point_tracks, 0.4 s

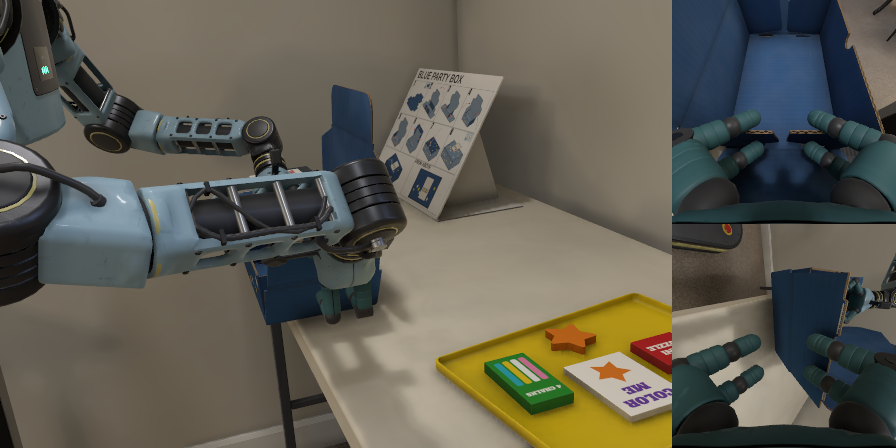R -7 63 793, -14 37 92, -22 -92 33, 41, tips 19 -28 113, 19 28 113, -19 28 113, -19 -29 113. L -82 20 1095, 26 82 -52, -96 17 -22, 41, tips 19 29 113, 19 -28 113, -19 -28 113, -19 29 113. Base. Camera 389, -9 -95 -30
0: (344.9, 241.1, 0.682)
1: (335.1, 297.2, 0.783)
2: (324.4, 251.3, 0.803)
3: (0.019, -0.028, 0.113)
4: (0.019, 0.028, 0.113)
5: (-0.019, 0.028, 0.113)
6: (-0.019, -0.029, 0.113)
10: (272.7, 180.3, 1.157)
11: (269.8, 237.9, 1.088)
12: (304.5, 231.9, 1.102)
13: (0.019, 0.029, 0.113)
14: (0.019, -0.028, 0.113)
15: (-0.019, -0.028, 0.113)
16: (-0.019, 0.029, 0.113)
base: (0.000, 0.000, 0.000)

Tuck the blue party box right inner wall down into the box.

0: (323.5, 192.5, 0.753)
1: (321.1, 262.8, 0.840)
2: (310.7, 224.4, 0.870)
6: (-0.019, -0.029, 0.112)
10: (273.2, 182.8, 1.159)
11: (268.9, 240.5, 1.089)
12: (305.3, 234.5, 1.104)
14: (0.019, -0.034, 0.115)
15: (-0.019, -0.029, 0.113)
